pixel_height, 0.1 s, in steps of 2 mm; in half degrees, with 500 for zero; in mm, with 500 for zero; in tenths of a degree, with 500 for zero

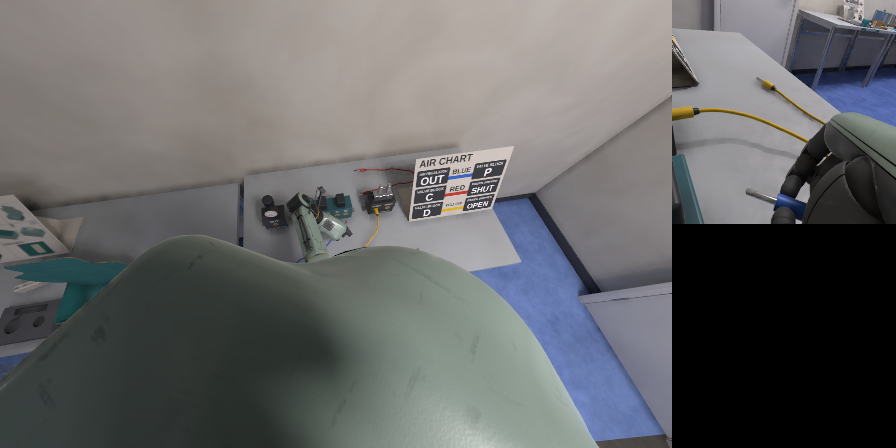R 26 909 419, 25 93 28, 76 0 -65, 2, tips 22 40 128, 24 69 130, 8 54 76, -14 51 67. Base. Camera 1801, 0 90 44, 100 0 0

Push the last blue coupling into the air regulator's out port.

R341228446500500500498t501506498i501494497m500501500r500500500 B500500500
